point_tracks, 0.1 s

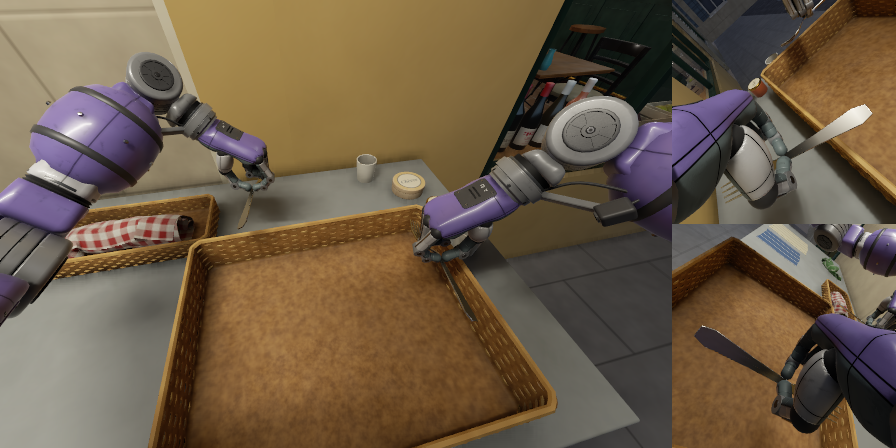R 156 56 398, -5 70 71, -100 3 -9, 0, tips 17 36 106, 19 53 107, 6 44 64, -10 42 58. L -161 -66 514, 5 70 72, -100 3 4, 0, tips 18 -36 106, 19 -53 107, 7 -45 64, -10 -42 58. Base. Head 6 46. Camera 465, 0 -70 -72
0: (468.0, 199.8, 0.312)
1: (441.9, 258.9, 0.399)
2: (429.5, 259.4, 0.397)
3: (0.017, 0.036, 0.106)
4: (0.019, 0.053, 0.107)
5: (0.006, 0.044, 0.064)
6: (-0.010, 0.042, 0.058)
10: (234.4, 133.1, 0.428)
11: (249.4, 190.2, 0.514)
12: (259.3, 189.8, 0.514)
13: (0.018, -0.036, 0.106)
14: (0.019, -0.053, 0.107)
15: (0.007, -0.045, 0.064)
16: (-0.010, -0.042, 0.058)
base: (0.000, 0.000, 0.000)
head: (0.100, 0.799)

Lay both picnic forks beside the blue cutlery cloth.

0: (467.9, 199.8, 0.312)
1: (441.8, 258.9, 0.398)
2: (429.4, 259.4, 0.396)
3: (0.017, 0.040, 0.103)
4: (0.019, 0.051, 0.107)
5: (0.006, 0.044, 0.065)
10: (234.2, 133.1, 0.428)
11: (249.3, 190.2, 0.514)
12: (259.2, 189.8, 0.513)
13: (0.018, -0.041, 0.104)
14: (0.020, -0.050, 0.105)
15: (0.007, -0.044, 0.065)
base: (-0.012, 0.029, 0.014)
head: (0.103, 0.799)
